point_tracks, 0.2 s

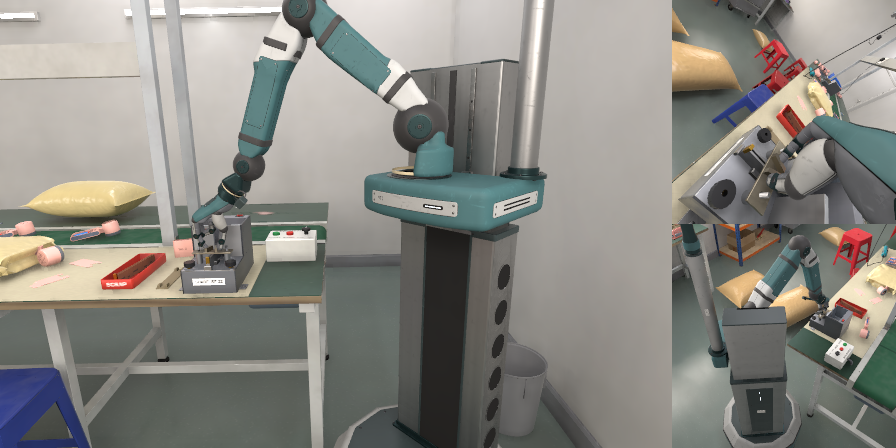R -318 55 1048, 1 91 41, -100 1 1, 10, tips 15 30 124, 15 65 125, 7 45 62. Base. Camera 419, -2 -97 -25
0: (204.4, 200.8, 0.999)
1: (217.0, 244.3, 1.048)
2: (205.3, 244.5, 1.048)
3: (0.015, 0.030, 0.124)
4: (0.015, 0.065, 0.125)
5: (0.007, 0.045, 0.062)
base: (0.000, 0.000, 0.000)

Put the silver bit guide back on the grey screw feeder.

0: (204.4, 200.9, 0.999)
1: (217.6, 244.4, 1.048)
2: (204.8, 244.5, 1.048)
3: (0.015, 0.027, 0.124)
4: (0.015, 0.068, 0.125)
